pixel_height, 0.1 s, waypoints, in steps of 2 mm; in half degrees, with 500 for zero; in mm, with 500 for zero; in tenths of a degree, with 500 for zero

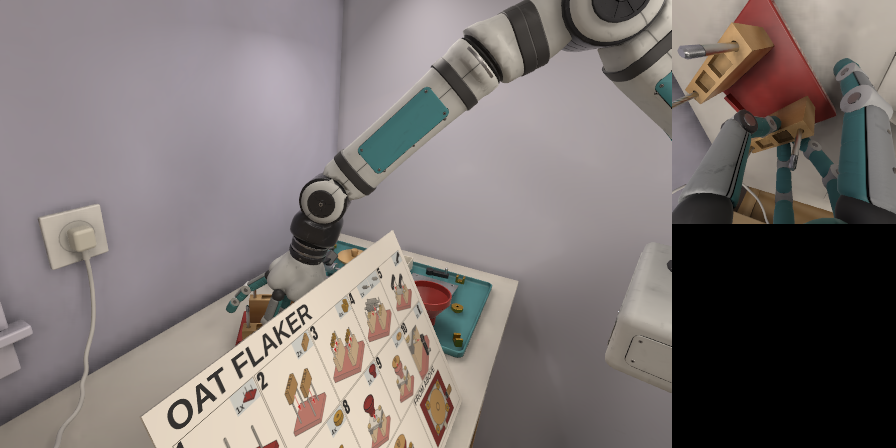R -80 404 540, -29 96 1, 9 4 -100, 19, tips 0 -19 147, 88 -29 145, 11 13 146, -10 13 146, -89 -29 145. Base. Camera 1259, 1 36 93, 100 -4 0

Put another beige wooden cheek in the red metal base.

R279327428500500500485t500504498i500500500m501497499r499497499l499500500 B500500500
